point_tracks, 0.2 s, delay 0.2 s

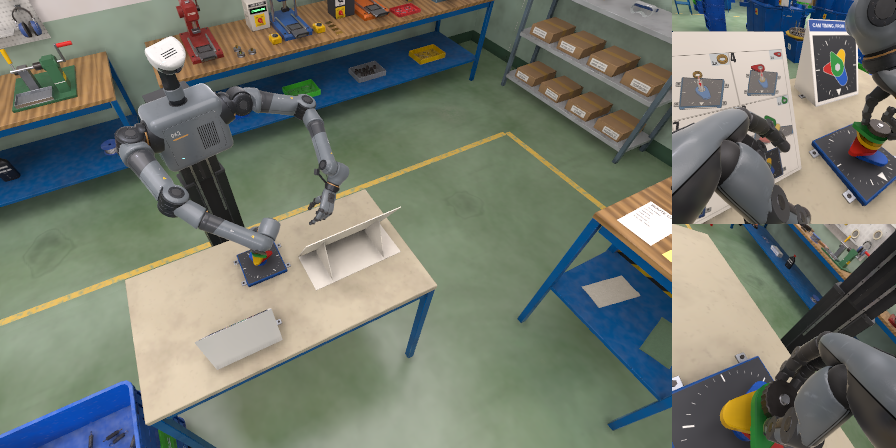R -335 102 1602, 3 63 78, -79 -46 40, 38, tips 16 19 123, 26 74 125, 6 74 125, -13 40 59. L -103 -37 1642, -64 52 57, -20 -82 53, 43, tips 17 -6 123, 27 -87 125, 6 -43 75, -13 -40 67. Base. Camera 1415, -4 -63 -77
0: (249.5, 229.7, 1.508)
1: (260.4, 250.6, 1.590)
2: (250.6, 243.9, 1.613)
3: (0.016, 0.019, 0.123)
4: (0.026, 0.074, 0.125)
5: (0.006, 0.074, 0.125)
6: (-0.013, 0.040, 0.059)
10: (328.6, 198.9, 1.574)
11: (309.8, 208.5, 1.659)
12: (312.3, 220.3, 1.626)
13: (0.017, -0.006, 0.123)
14: (0.027, -0.087, 0.125)
15: (0.006, -0.043, 0.075)
16: (-0.013, -0.040, 0.067)
base: (0.000, 0.000, 0.000)

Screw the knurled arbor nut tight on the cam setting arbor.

0: (249.8, 229.7, 1.507)
1: (256.9, 251.3, 1.587)
2: (255.0, 243.2, 1.614)
3: (0.021, 0.052, 0.113)
4: (0.024, 0.054, 0.119)
5: (0.006, 0.055, 0.118)
6: (-0.013, 0.041, 0.058)
10: (328.6, 198.9, 1.574)
11: (309.9, 208.6, 1.659)
12: (312.3, 220.3, 1.626)
13: (0.017, -0.005, 0.123)
14: (0.028, -0.087, 0.125)
base: (0.000, 0.000, 0.001)
